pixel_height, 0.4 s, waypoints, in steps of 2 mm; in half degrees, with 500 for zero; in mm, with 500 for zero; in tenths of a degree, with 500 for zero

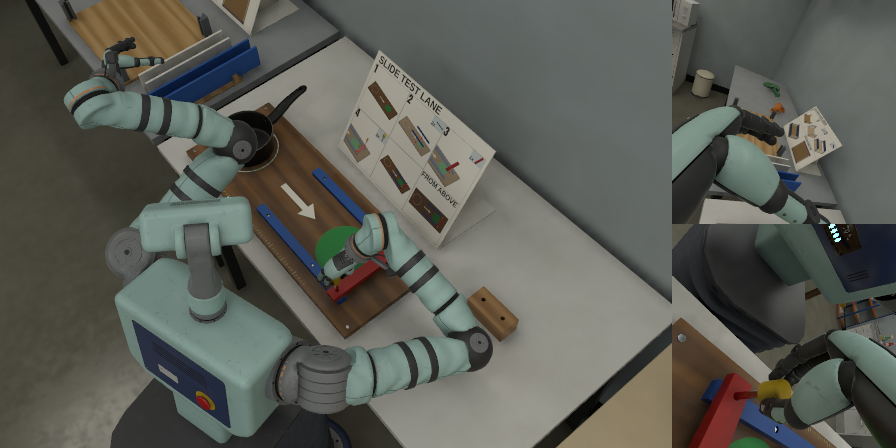R -103 1331 747, -12 96 24, -92 -1 -40, 15, tips 13 26 104, 20 54 105, 5 54 105. L -453 905 1041, 67 31 67, 72 -8 -69, 81, tips 13 10 103, 18 -89 104, 3 -89 105. Base. Camera 2259, -6 83 56, 100 8 0

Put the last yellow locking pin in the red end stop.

R336281456500500500485t501511497i499494498m500495498 L144051677 B500500500
